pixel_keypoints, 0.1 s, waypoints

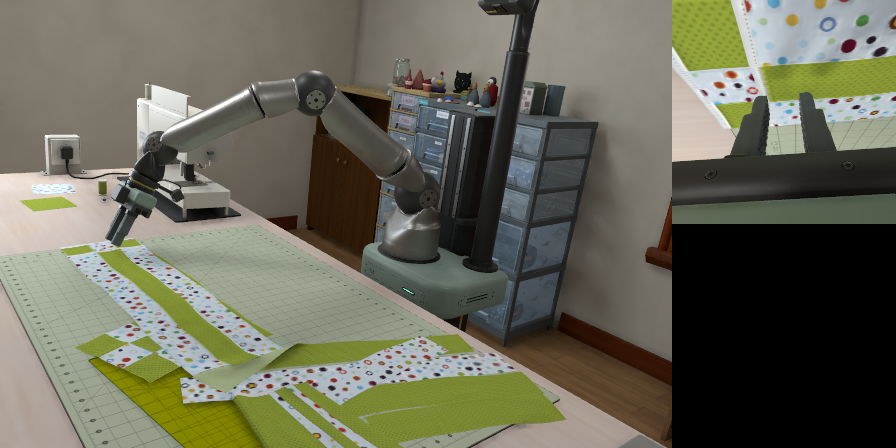R -491 31 1292, -45 89 -4, 64 29 -72, 25. Camera 497, 10 -95 -29

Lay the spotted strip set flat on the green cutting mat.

R302450501275518501282527501
